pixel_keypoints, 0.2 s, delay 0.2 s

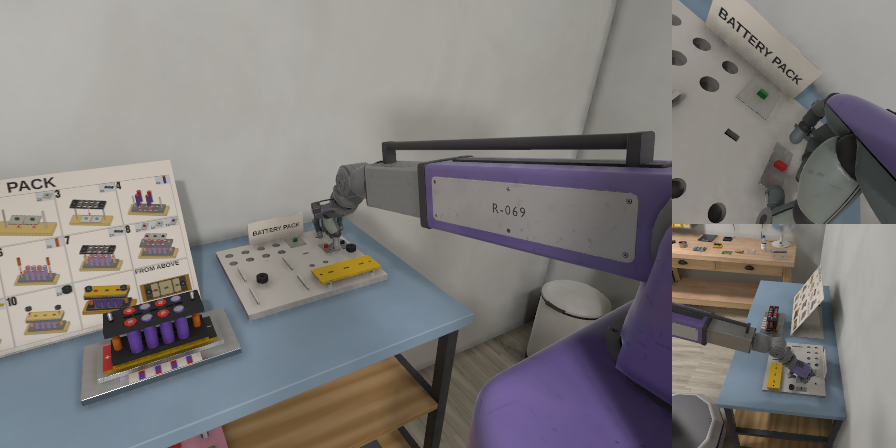R -24 52 1003, 0 91 42, -47 -37 80, 26, tips 16 17 107, 16 79 105, 6 36 87, -9 31 78, -19 32 70. Base. Camera 1317, 0 -91 -42

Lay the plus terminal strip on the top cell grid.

R489473507493545504484532510t500500500i500500501m500499500r500500499l501500500 B500500500
